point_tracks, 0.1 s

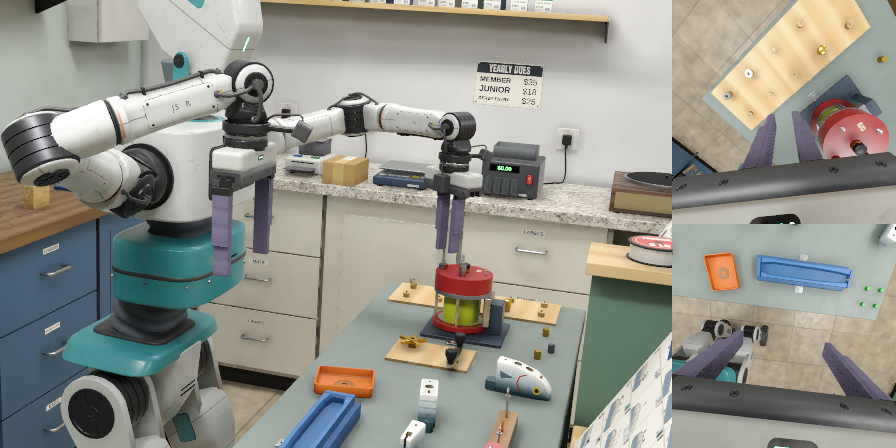R -140 48 1409, -5 97 23, -33 20 -92, 128. L 241 46 2042, -6 97 23, 63 22 -75, 26. Base. Camera 654, 5 -97 -23
0: (243.9, 175.9, 1.381)
1: (261.2, 243.9, 1.477)
2: (219.6, 267.1, 1.340)
10: (451.0, 190.1, 2.014)
11: (454.1, 246.9, 2.024)
12: (438.7, 241.9, 2.059)
base: (0.000, 0.000, 0.000)

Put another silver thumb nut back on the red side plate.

0: (243.9, 176.0, 1.381)
1: (261.2, 244.0, 1.477)
2: (219.6, 267.1, 1.340)
10: (451.3, 194.8, 2.056)
11: (456.9, 249.6, 2.075)
12: (436.8, 246.4, 2.093)
